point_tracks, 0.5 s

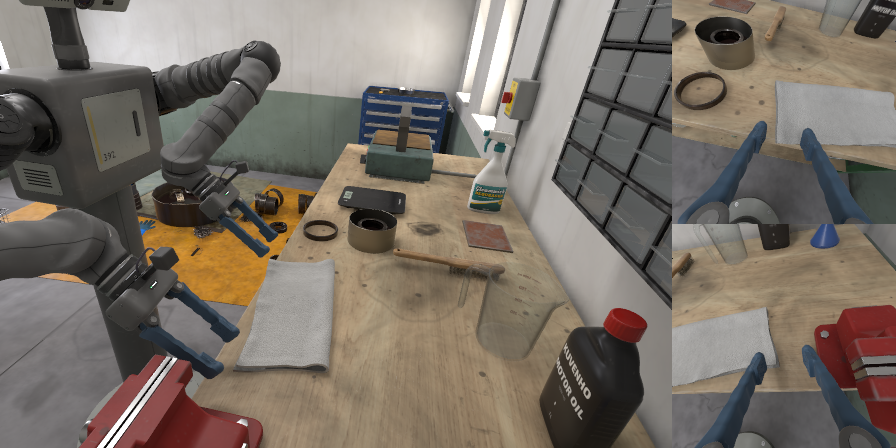R -182 194 574, 68 67 28, -9 46 -88, 57. L -165 42 864, 68 69 26, -13 45 -88, 54. Camera 520, 6 -88 -47
0: (154.7, 300.7, 0.540)
1: (226.7, 330.2, 0.608)
2: (208.6, 367.7, 0.541)
10: (226.0, 204.8, 0.833)
11: (259.6, 249.0, 0.831)
12: (269.0, 233.3, 0.897)

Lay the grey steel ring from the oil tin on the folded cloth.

0: (154.6, 293.9, 0.534)
1: (227.3, 323.3, 0.606)
2: (207.1, 364.5, 0.531)
10: (236.4, 192.7, 0.830)
11: (267.7, 239.2, 0.827)
12: (277.9, 222.9, 0.897)
